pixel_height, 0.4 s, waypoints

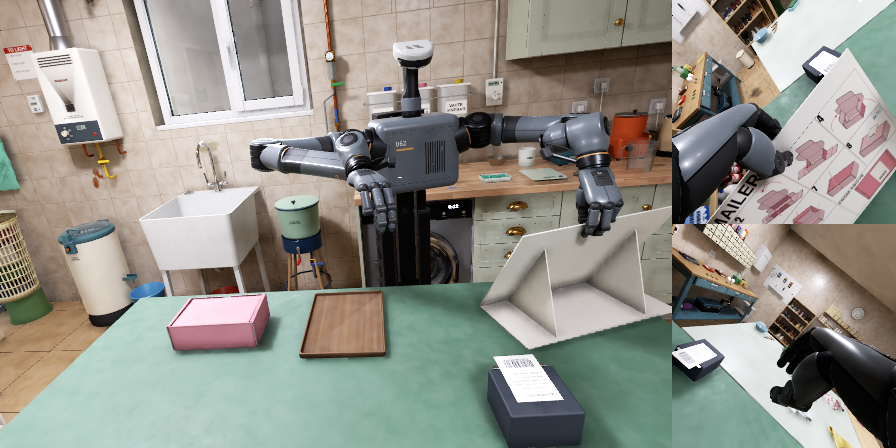R 69 281 721, 6 90 -42, 15 -43 -89, 30, tips 17 24 123, 26 71 125, 6 70 124, -13 40 67. L 537 367 798, 2 98 18, 6 -18 98, 0, tips 18 -41 121, 25 -59 124, 6 -55 123, -14 -43 56. Base. Camera 614, -4 35 94, 99 10 0

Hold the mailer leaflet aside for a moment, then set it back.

R382224332500500500499t500500501i500500500m500500501r500500499 L592227245500500500500t500495498i500506498m500502499r500501500 B500500500
